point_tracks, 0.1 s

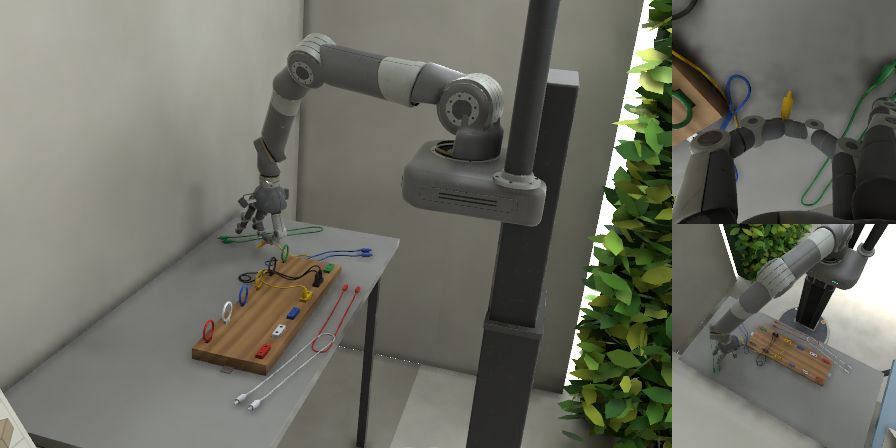R -200 50 2055, -6 93 37, -63 -32 71, 0, tips 0 -11 158, 30 112 168, 0 8 161, -30 113 166. Base. Camera 851, 6 -93 -37
0: (267.9, 201.6, 2.011)
1: (268.8, 241.1, 2.048)
2: (265.0, 238.8, 2.062)
3: (0.000, -0.011, 0.158)
4: (0.030, 0.112, 0.168)
5: (0.000, 0.008, 0.161)
6: (-0.030, 0.113, 0.166)
base: (0.000, 0.000, 0.000)

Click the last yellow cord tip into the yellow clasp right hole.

0: (267.9, 195.3, 2.005)
1: (269.0, 235.1, 2.041)
2: (265.1, 232.9, 2.056)
3: (0.000, 0.012, 0.140)
4: (0.030, 0.109, 0.170)
5: (0.000, -0.027, 0.130)
6: (-0.030, 0.105, 0.171)
